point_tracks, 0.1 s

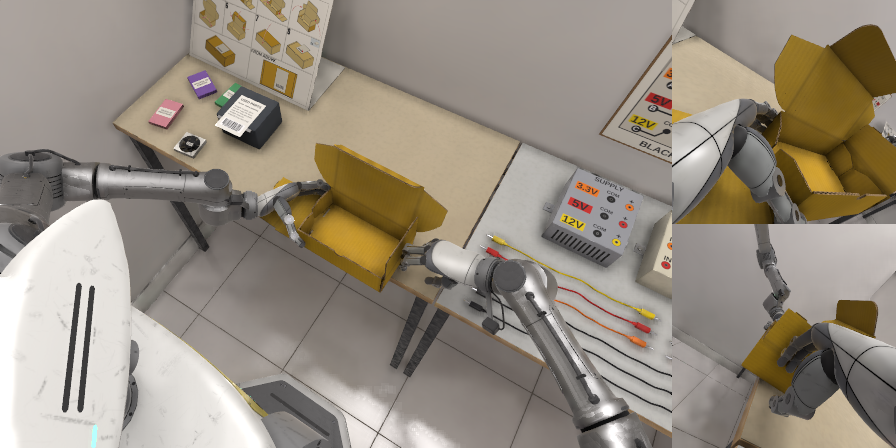R 170 100 956, -33 25 91, -77 -62 -11, 44, tips 14 21 134, 26 81 135, 7 80 135, -11 43 72. L -35 -14 1051, 83 56 1, -51 76 -41, 104, tips 7 22 126, 26 -125 126, 8 -124 129, -10 -124 126. Base. Camera 1751, -2 -48 -88
0: (449.6, 261.4, 0.846)
1: (428.9, 280.7, 0.959)
2: (405.7, 261.9, 0.952)
3: (0.014, 0.021, 0.134)
4: (0.026, 0.081, 0.135)
5: (0.007, 0.080, 0.135)
6: (-0.011, 0.043, 0.072)
10: (275.8, 187.2, 1.050)
11: (304.8, 238.0, 1.026)
12: (333.5, 197.1, 1.076)
13: (0.007, 0.022, 0.126)
14: (0.026, -0.125, 0.126)
15: (0.008, -0.124, 0.129)
16: (-0.010, -0.124, 0.126)
base: (0.000, 0.000, 0.000)

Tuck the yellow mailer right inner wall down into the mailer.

0: (445.8, 258.8, 0.845)
1: (425.8, 278.5, 0.958)
2: (402.2, 259.4, 0.951)
5: (0.007, 0.082, 0.135)
10: (275.8, 187.3, 1.050)
11: (304.9, 238.0, 1.026)
12: (333.5, 197.1, 1.077)
13: (-0.005, 0.008, 0.130)
14: (0.025, -0.123, 0.127)
15: (0.007, -0.116, 0.130)
16: (-0.009, -0.112, 0.130)
